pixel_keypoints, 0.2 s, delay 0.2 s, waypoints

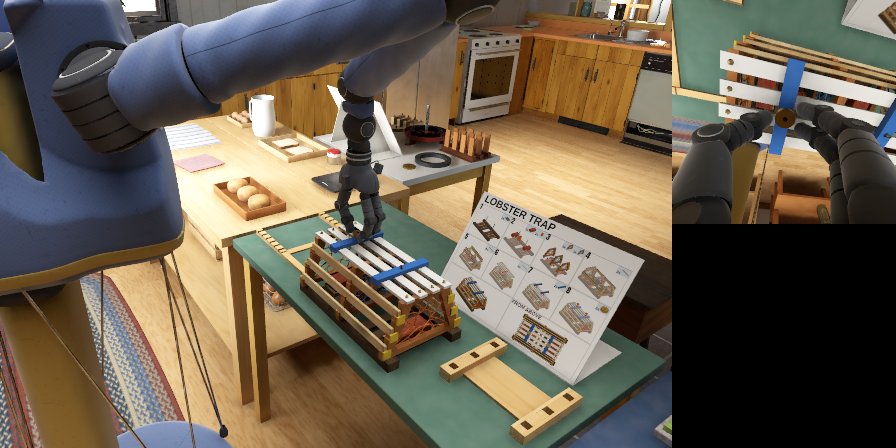R 54 12 1291, 0 90 44, 68 32 -66, 29, tips 0 -27 177, 15 25 178, -15 25 178. Camera 1575, 1 -89 -45

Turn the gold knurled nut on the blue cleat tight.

R520439499513504493528508507t500502500i500497500m500498500
